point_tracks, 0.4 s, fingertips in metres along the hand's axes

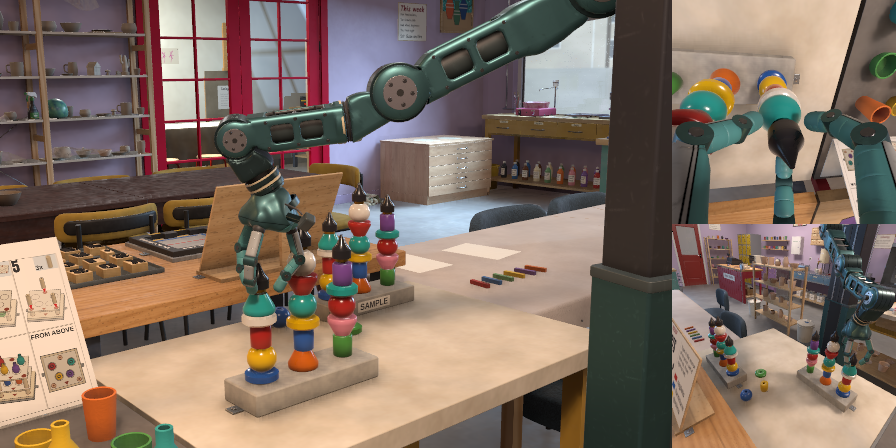R -126 95 1304, -15 98 14, -96 -11 -27, 47, tips 0 -32 153, 27 16 152, -28 16 153. Base. Camera 549, -1 -98 -19
0: (269.0, 209.4, 1.287)
1: (278.5, 282.6, 1.313)
2: (238.6, 278.9, 1.295)
3 thumb: (0.000, -0.032, 0.153)
4 index: (0.027, 0.016, 0.152)
5 middle: (-0.028, 0.016, 0.153)
base: (0.000, 0.000, 0.000)

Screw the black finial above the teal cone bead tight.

0: (268.5, 208.6, 1.283)
1: (270.6, 281.3, 1.305)
2: (245.5, 278.0, 1.301)
3 thumb: (0.000, -0.018, 0.153)
4 index: (0.017, 0.010, 0.152)
5 middle: (-0.015, 0.009, 0.153)
